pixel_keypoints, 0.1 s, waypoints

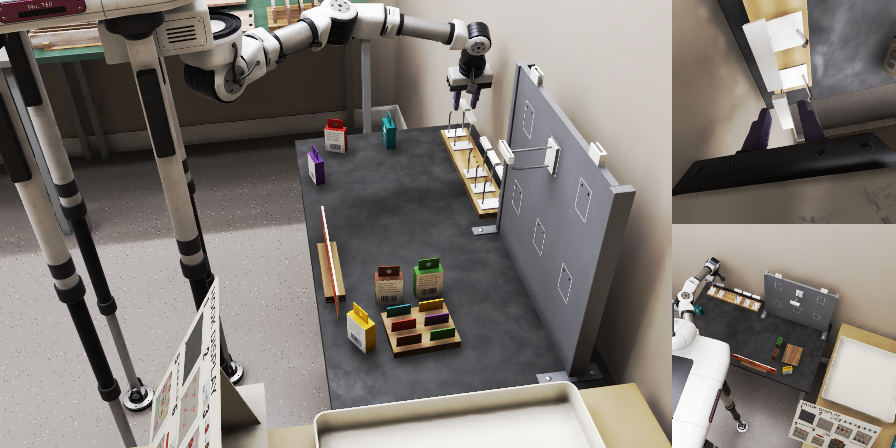R 356 -330 1901, 2 59 80, -99 11 -6, 38. Base. Camera 1769, -5 -78 -62

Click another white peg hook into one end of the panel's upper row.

R632273503636322503617325503 B500500500
